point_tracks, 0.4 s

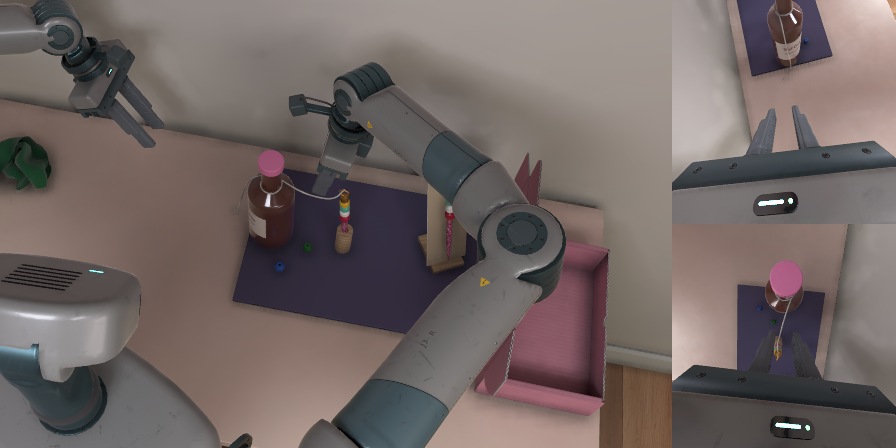R -22 -77 1398, -24 43 87, 23 -85 48, 30. L -327 -162 1453, 40 54 74, -27 84 -47, 30. Base. Camera 1411, 7 -48 -88
0: (339.4, 141.3, 1.294)
1: (318.7, 189.8, 1.387)
2: (325.8, 165.6, 1.410)
10: (108.9, 85.6, 1.365)
11: (144.4, 142.3, 1.441)
12: (155.1, 119.9, 1.465)
base: (0.000, 0.000, 0.000)

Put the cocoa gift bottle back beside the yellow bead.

0: (326.4, 124.9, 1.260)
1: (306.1, 186.0, 1.345)
2: (320.0, 143.1, 1.387)
10: (101.6, 72.1, 1.319)
11: (131.2, 138.6, 1.392)
12: (149.1, 102.0, 1.430)
